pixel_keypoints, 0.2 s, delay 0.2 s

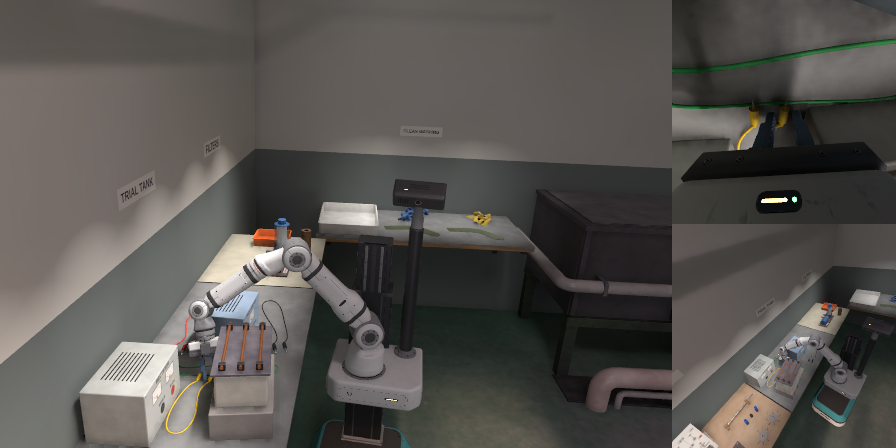R -425 511 1696, 15 99 -6, 98 -14 17, 24. Base. Camera 1048, 4 -95 -31

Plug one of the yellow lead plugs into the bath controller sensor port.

R370672500372725502377724499
